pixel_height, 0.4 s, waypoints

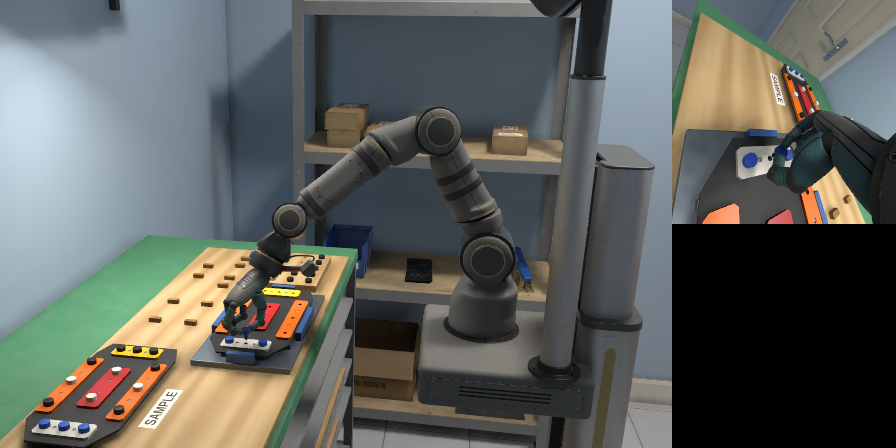R -157 547 1103, 0 100 0, -81 0 -58, 5, tips 15 26 90, 15 50 91, 6 38 53. Base. Camera 608, 0 30 96, 100 -1 0

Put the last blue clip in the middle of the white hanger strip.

R243334058500500500495t501507497i501494496m500500500 B500500500
